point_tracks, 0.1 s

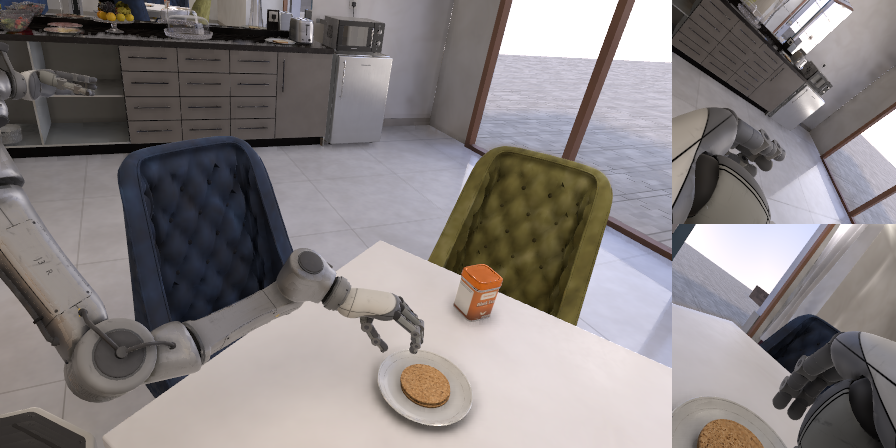R 120 228 875, 39 85 36, 90 -27 -35, 45, tips 14 20 134, 24 82 136, 6 82 136, -12 82 132. L -637 -355 1158, 91 6 41, 35 39 -85, 104, tips 9 10 133, 25 -112 135, 6 -113 135, -11 -113 131. Camera 1454, 10 -87 -48
0: (374.4, 291.3, 0.832)
1: (381.1, 343.4, 0.886)
2: (412.9, 337.3, 0.863)
3: (0.014, 0.020, 0.134)
4: (0.024, 0.082, 0.136)
5: (0.006, 0.082, 0.136)
6: (-0.012, 0.082, 0.132)
10: (32.0, 75.8, 1.109)
11: (84.4, 88.2, 1.105)
12: (89.9, 82.0, 1.210)
13: (0.009, 0.010, 0.133)
14: (0.025, -0.112, 0.135)
15: (0.006, -0.113, 0.135)
16: (-0.011, -0.113, 0.131)

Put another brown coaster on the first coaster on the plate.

0: (356.2, 271.6, 0.820)
1: (367.1, 326.8, 0.874)
2: (406.6, 314.4, 0.840)
3: (0.012, 0.009, 0.134)
4: (0.024, 0.092, 0.136)
5: (0.006, 0.093, 0.136)
6: (-0.012, 0.093, 0.132)
10: (31.7, 75.9, 1.109)
11: (84.2, 88.2, 1.105)
12: (89.7, 81.9, 1.210)
